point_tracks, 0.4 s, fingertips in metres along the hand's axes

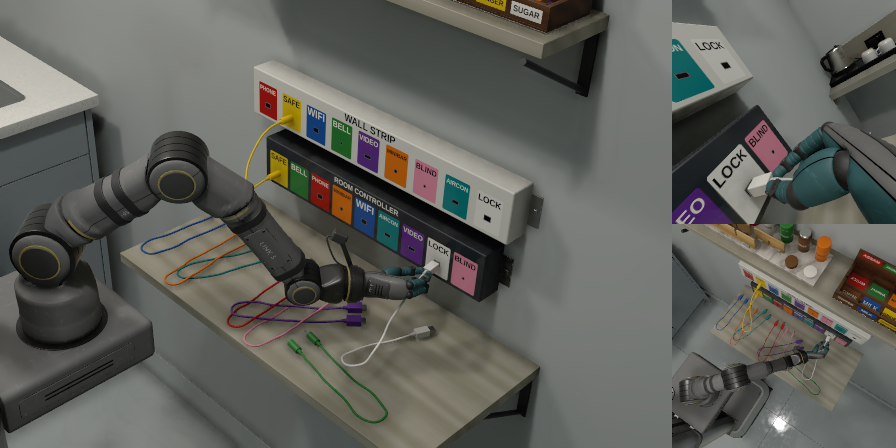R 151 85 1696, 70 -25 67, 70 42 -58, 0, tips 12 33 104, 13 49 105, 5 37 62. Base. Camera 1139, 3 -83 -55
0: (375.3, 291.9, 1.615)
1: (417.2, 269.2, 1.701)
2: (425.8, 274.3, 1.690)
3 thumb: (0.012, 0.033, 0.104)
4 index: (0.013, 0.049, 0.105)
5 middle: (0.005, 0.037, 0.062)
base: (0.000, 0.000, 0.000)

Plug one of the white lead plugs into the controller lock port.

0: (377.9, 289.7, 1.620)
1: (419.5, 267.1, 1.706)
2: (428.1, 272.2, 1.695)
3 thumb: (0.014, 0.043, 0.100)
4 index: (0.015, 0.036, 0.101)
5 middle: (0.005, 0.037, 0.058)
